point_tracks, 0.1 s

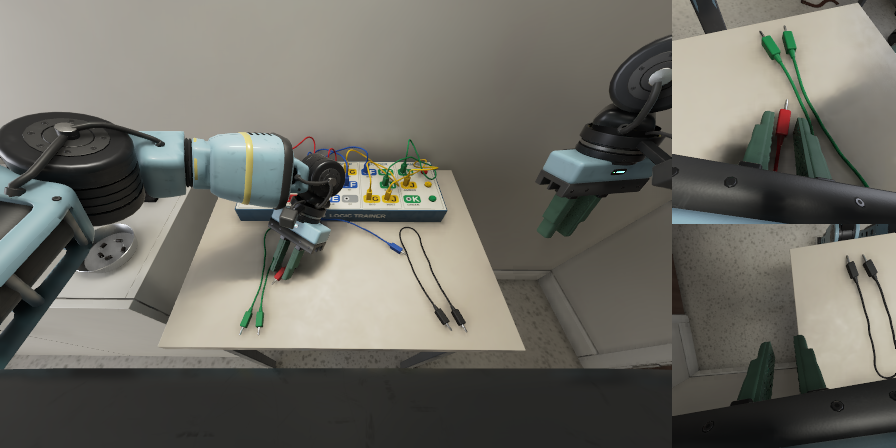R 351 6 375, 3 80 60, -100 8 -5, 22. L -111 93 487, -40 88 24, -82 -46 34, 22. Base. Head 0 54. Camera 1264, 0 -59 -81
0: (605.3, 153.3, 0.303)
1: (568.0, 225.8, 0.376)
2: (543.2, 227.9, 0.374)
10: (302.8, 216.5, 0.458)
11: (274.0, 262.9, 0.494)
12: (288.9, 273.6, 0.480)
base: (0.000, 0.000, 0.000)
head: (0.001, 0.942)

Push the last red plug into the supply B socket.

0: (605.3, 153.3, 0.303)
1: (567.9, 225.8, 0.376)
2: (543.1, 227.9, 0.374)
10: (302.9, 217.5, 0.459)
11: (277.9, 266.5, 0.491)
12: (285.0, 271.6, 0.484)
